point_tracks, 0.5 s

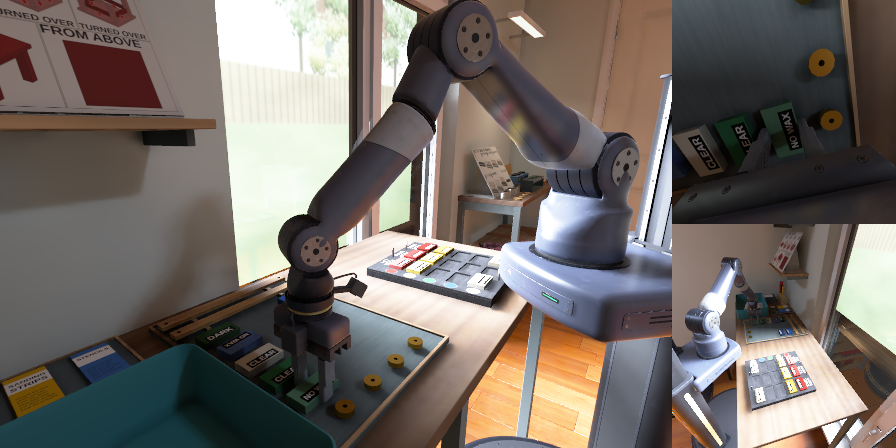R -35 242 548, 2 97 25, 78 14 -61, 40. Base. Camera 395, -1 -97 -24
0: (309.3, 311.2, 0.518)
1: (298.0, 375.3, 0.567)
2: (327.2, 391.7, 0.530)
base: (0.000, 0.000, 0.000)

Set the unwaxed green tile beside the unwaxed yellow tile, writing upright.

0: (311.9, 299.6, 0.519)
1: (302.6, 365.9, 0.564)
2: (327.1, 379.0, 0.533)
